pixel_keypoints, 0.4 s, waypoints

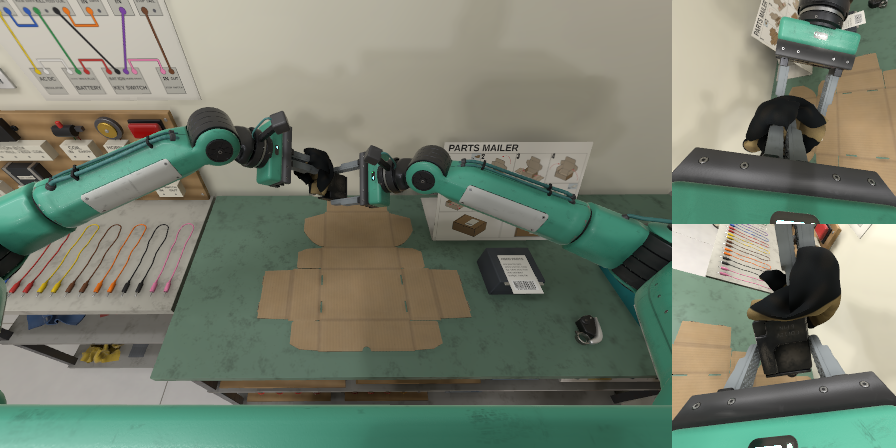R 3 -85 650, -80 7 59, 0 -99 12, 63. L -47 -121 604, 71 9 69, 0 99 -13, 3. Base. Head 0 50. Camera 739, 0 -64 -77

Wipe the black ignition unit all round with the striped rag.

R548430499500466500500419498 L383371386445405403445392402 B500500500
